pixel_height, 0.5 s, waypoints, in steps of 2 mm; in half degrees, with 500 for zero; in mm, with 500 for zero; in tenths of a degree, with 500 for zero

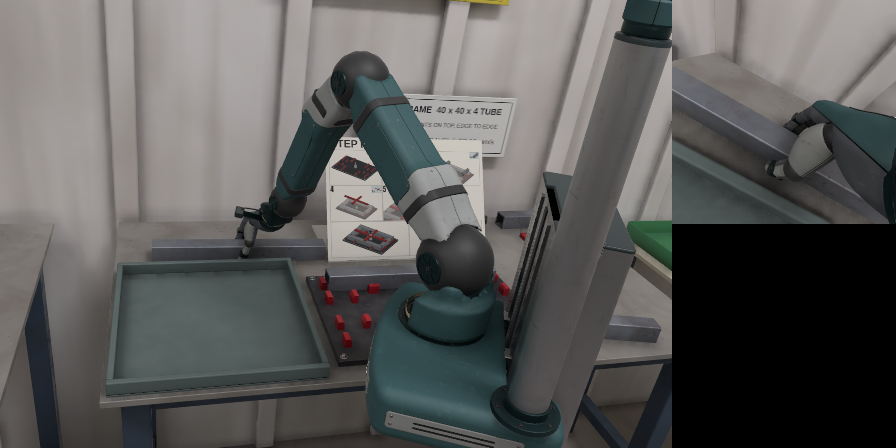R -144 740 1301, -31 95 -5, -22 -2 98, 39, tips 16 20 124, 21 73 125, 6 76 123. Base. Camera 1606, 5 44 90, 99 -11 0

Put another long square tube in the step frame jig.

R240249436498501499509t500495500i500506500m500503500 B500500500
